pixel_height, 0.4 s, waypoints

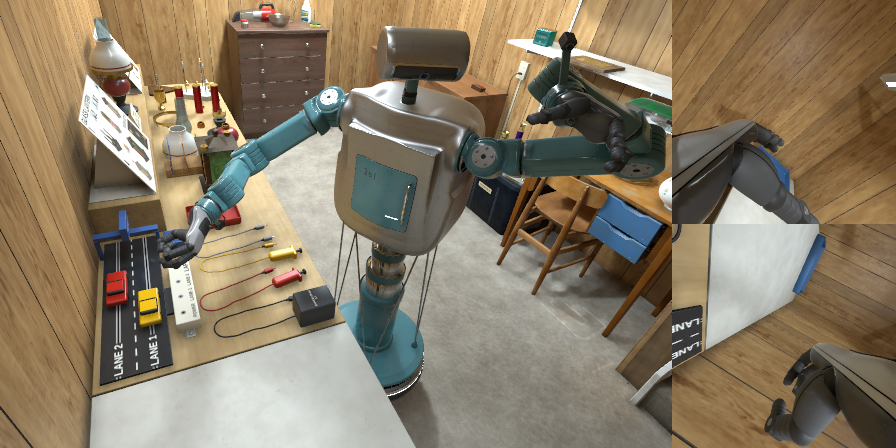R -355 614 675, -87 28 -40, 42 -1 -91, 13, tips 17 27 107, 18 67 108, 6 43 74. L 346 213 522, -71 7 -71, -71 -14 69, 96, tips 15 12 123, 21 -106 124, 4 -106 125. Base. Camera 871, 4 59 80, 100 -7 0

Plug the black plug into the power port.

R191284150519503435501t500500500i500500500m500500500 L573137658 B500500500
